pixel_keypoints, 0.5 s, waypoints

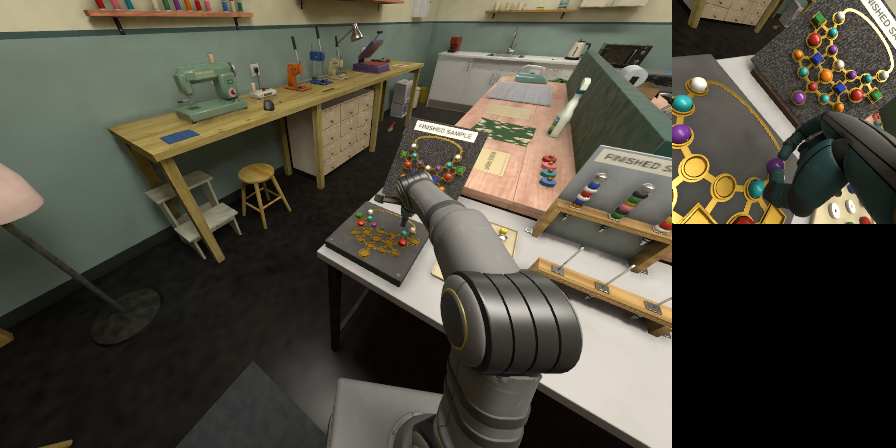R 210 -7 678, 0 73 68, 50 -59 64, 5, tips 14 26 91, 17 49 92, 5 38 53. Base. Head 8 42. Camera 528, 0 -74 -68

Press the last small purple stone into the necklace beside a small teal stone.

R565459504557510508558505500t501510496i501492495m500500500 B500500500
